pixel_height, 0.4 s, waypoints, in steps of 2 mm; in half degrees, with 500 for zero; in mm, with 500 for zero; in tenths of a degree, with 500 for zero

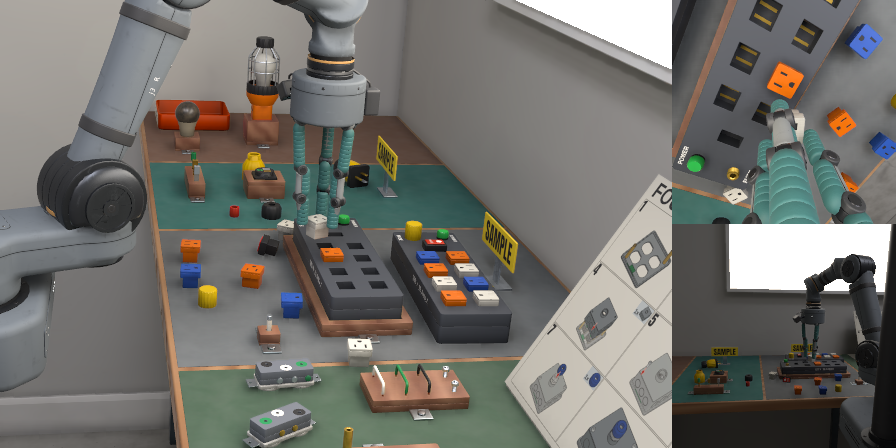R 13 500 1398, -1 100 0, -13 0 -99, 33. Base. Camera 1425, 3 34 94, 100 -7 0

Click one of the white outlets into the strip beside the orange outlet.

R337216462500464500488 B500500500
